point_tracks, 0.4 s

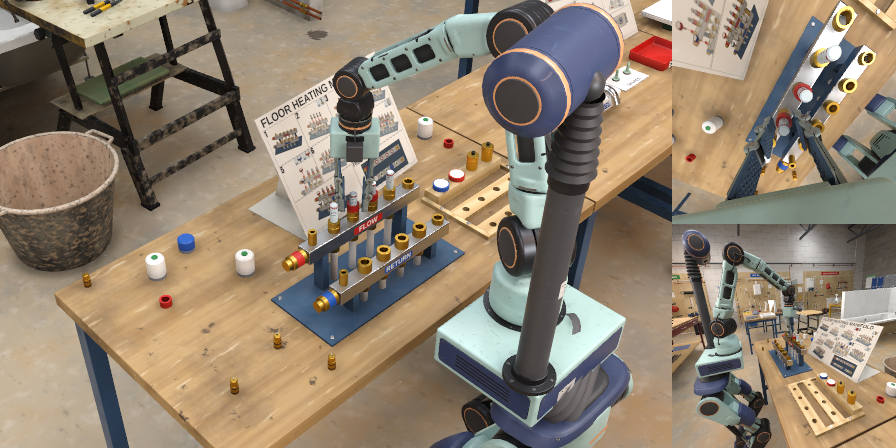R 36 -49 1782, -1 78 62, 100 1 -1, 34. Base. Camera 1253, 0 -78 -62
0: (353.4, 150.4, 1.707)
1: (339.2, 199.0, 1.782)
2: (365.5, 199.4, 1.781)
base: (0.000, 0.000, 0.000)

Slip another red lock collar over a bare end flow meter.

0: (351.8, 129.6, 1.678)
1: (336.0, 180.3, 1.752)
2: (366.2, 180.5, 1.751)
